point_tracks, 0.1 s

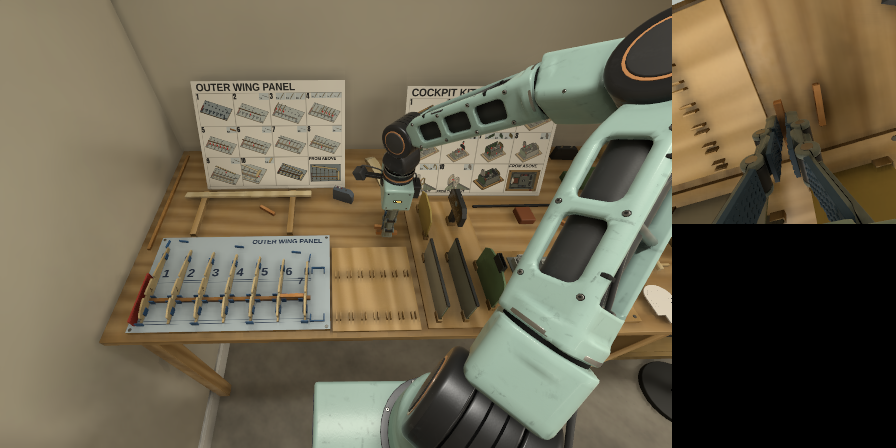R 130 11 793, 0 62 78, 4 -78 62, 7. Base. Head -1 52. Camera 1537, 0 -62 -78
0: (392.8, 194.6, 0.699)
1: (386.4, 231.6, 0.785)
2: (385.8, 223.2, 0.801)
base: (0.000, 0.000, 0.000)
head: (-0.010, 0.899)

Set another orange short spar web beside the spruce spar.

0: (380.6, 195.6, 0.676)
1: (375.4, 232.6, 0.764)
2: (375.0, 226.0, 0.777)
